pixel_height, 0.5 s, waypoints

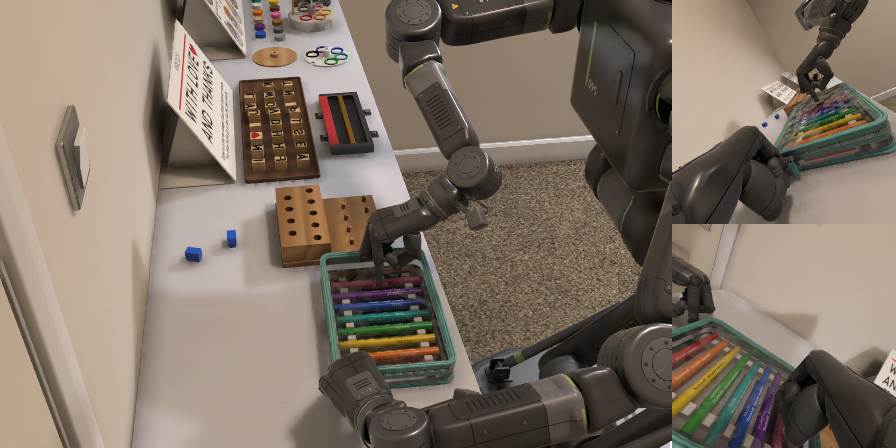R 64 796 909, -23 96 -13, -96 -24 -10, 0, tips 21 44 80, 17 47 124, 6 44 75, -10 40 67, -22 39 60. L 24 829 699, -8 87 48, 42 47 -78, 0, tips 21 -44 80, 17 -48 124, 6 -44 74, -10 -40 66, -22 -39 60. Base. Camera 851, -1 61 80, 100 1 0

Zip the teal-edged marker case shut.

R379278045501500498500t500501500i499506502m500500500r500500501l500500501 L405387023495519501500t500500500i499500500m500500500r500500500l500501501 B501500500
